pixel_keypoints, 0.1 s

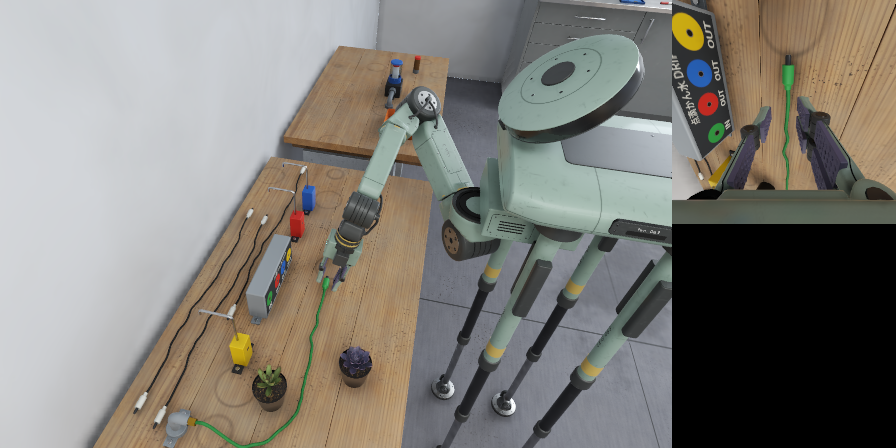R -19 143 1169, -31 71 63, 94 33 9, 32. Base. Camera 975, 2 -73 -68

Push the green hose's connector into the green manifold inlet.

R499534517481577519499584516 B500500500
